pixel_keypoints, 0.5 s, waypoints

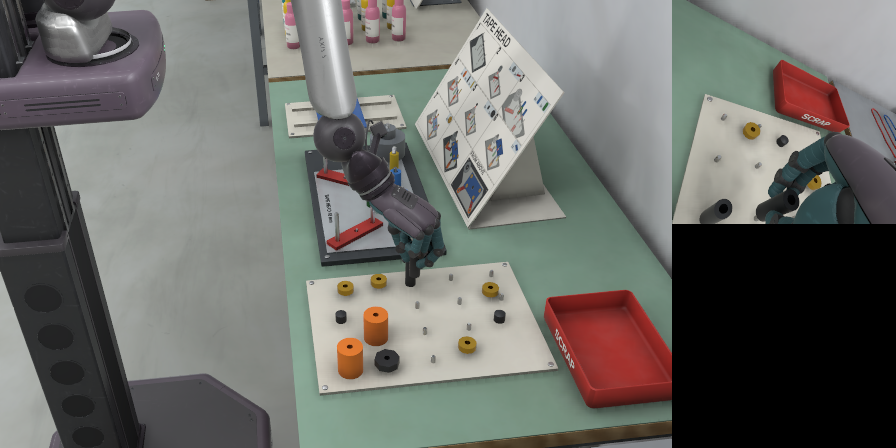R 124 52 1236, 4 82 57, 94 17 -30, 10, tips 15 35 124, 24 59 125, 7 59 125, -9 40 59, -21 39 54. Base. Camera 845, -3 -82 -57

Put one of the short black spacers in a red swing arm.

R555361569549455563561455568t500509497i499495498m500495498r499501497l500501498 B500500500
